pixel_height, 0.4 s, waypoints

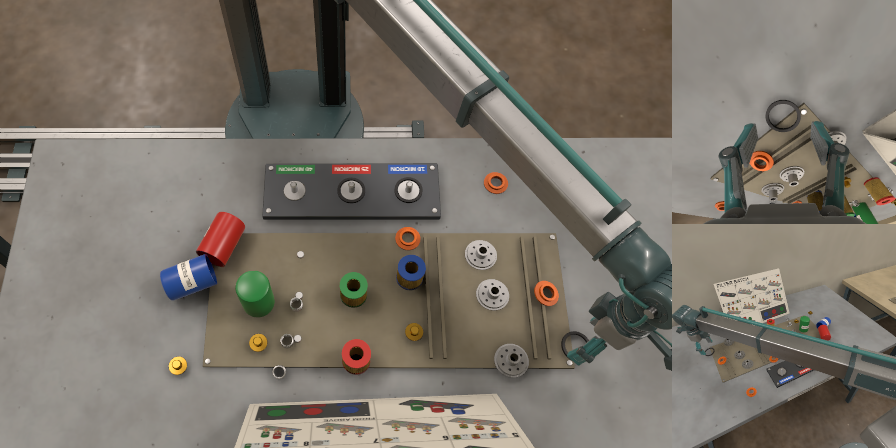R 403 1122 300, -18 98 0, -64 -12 -76, 68. Base. Camera 1167, -2 91 42, 100 2 0

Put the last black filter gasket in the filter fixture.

R579344012500499500500 B500500500
